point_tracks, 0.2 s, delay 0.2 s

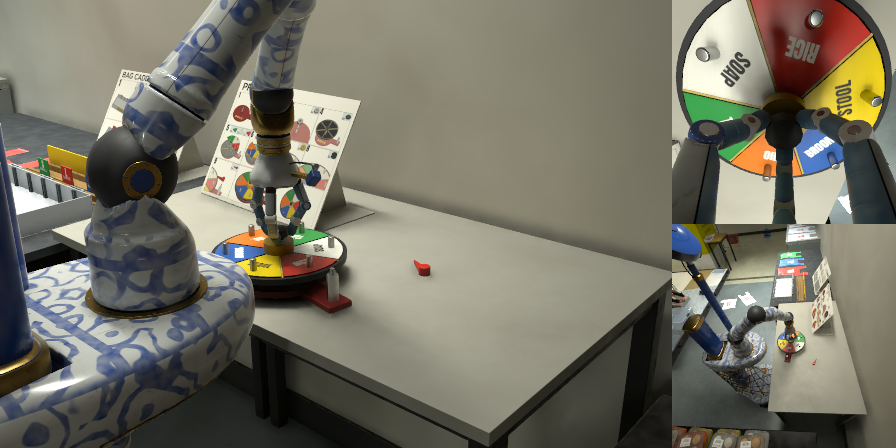R -106 11 1365, 2 94 35, -93 14 -34, 30, tips 0 -24 147, 20 10 147, -19 11 146. Base. Camera 576, -2 -94 -35
0: (274.0, 165.7, 1.322)
1: (290.0, 227.2, 1.373)
2: (263.8, 231.2, 1.356)
3: (0.000, -0.024, 0.147)
4: (0.020, 0.010, 0.147)
5: (-0.019, 0.011, 0.146)
base: (0.000, 0.000, 0.000)

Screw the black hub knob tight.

0: (273.6, 165.3, 1.322)
1: (284.6, 230.4, 1.356)
2: (269.3, 227.1, 1.373)
3: (0.000, -0.015, 0.144)
4: (0.008, 0.005, 0.142)
5: (-0.009, 0.005, 0.141)
